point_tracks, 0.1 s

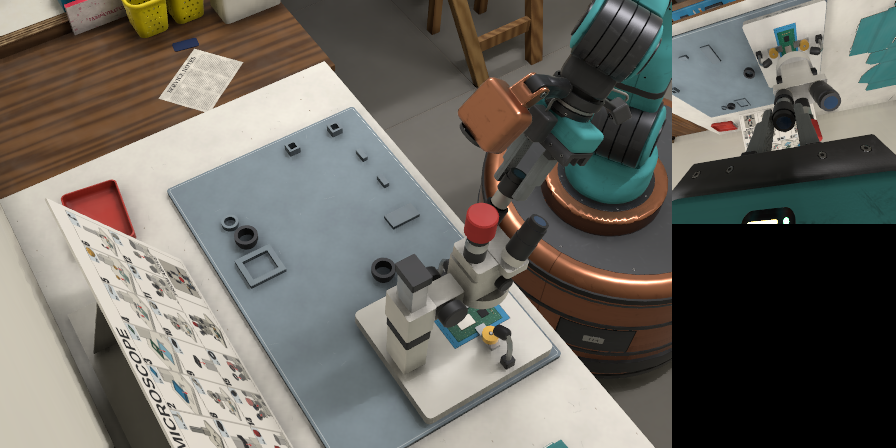R 230 -54 1155, -42 73 54, 51 68 -52, 29. Camera 1183, -2 -59 -80
0: (564.8, 106.7, 1.090)
1: (501.4, 168.6, 1.168)
2: (524.5, 193.4, 1.142)

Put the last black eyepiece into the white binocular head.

0: (563.0, 110.3, 1.092)
1: (506.5, 179.0, 1.163)
2: (515.9, 189.2, 1.152)
